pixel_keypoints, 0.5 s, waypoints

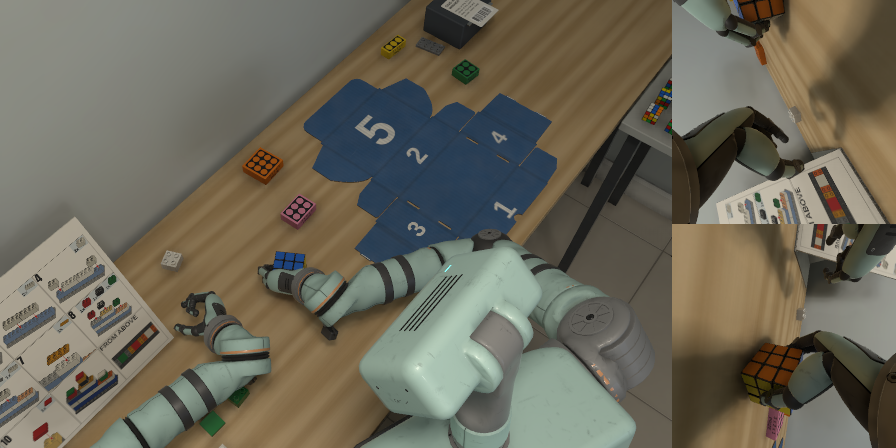R -90 94 1307, 8 -17 98, -99 -11 6, 50, tips 12 8 104, 19 70 105, 5 70 105. L -269 161 1221, -85 17 50, -14 83 -53, 18, tips 13 -18 104, 13 -61 105, 5 -36 62. Base. Camera 1185, -1 -54 -84

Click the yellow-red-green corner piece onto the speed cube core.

R469556496474565501447551491t503542487i498477496m499478494 L400623500345652499351618501t500500500i500500500m500500500 B500500500
